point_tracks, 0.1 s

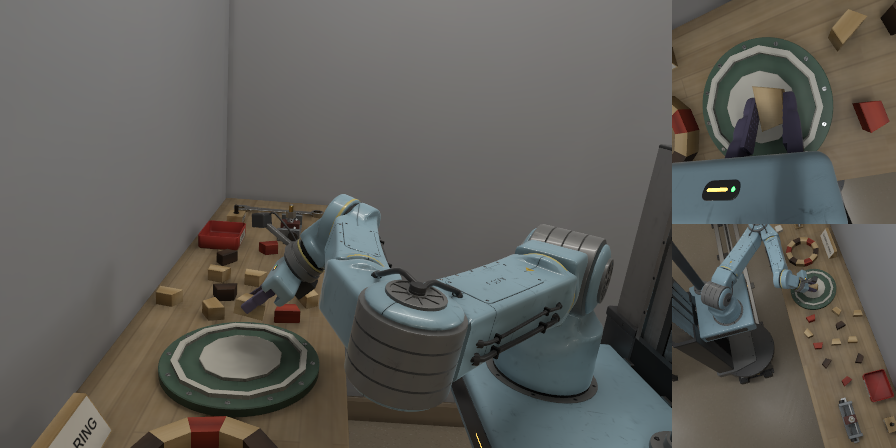R -129 116 845, -77 58 27, 12 -28 95, 27. Camera 1315, 8 -95 -29
0: (311.7, 253.4, 0.813)
1: (250.6, 301.7, 0.823)
2: (258.4, 289.6, 0.867)

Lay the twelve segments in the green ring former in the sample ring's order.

0: (312.9, 255.3, 0.799)
1: (253.7, 309.0, 0.801)
2: (256.5, 298.2, 0.838)
